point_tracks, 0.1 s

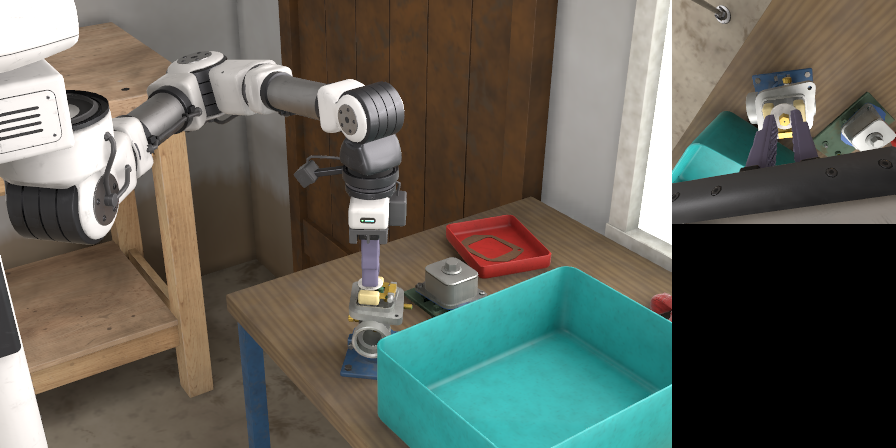R 46 63 1214, 2 88 47, 9 -47 88, 17. Base. Camera 758, -3 -88 -47
0: (369.4, 188.9, 1.157)
1: (368.8, 278.2, 1.197)
2: (370.4, 263.5, 1.230)
base: (0.000, 0.000, 0.000)

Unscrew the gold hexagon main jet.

0: (369.6, 189.0, 1.157)
1: (369.1, 276.4, 1.201)
2: (370.4, 265.4, 1.226)
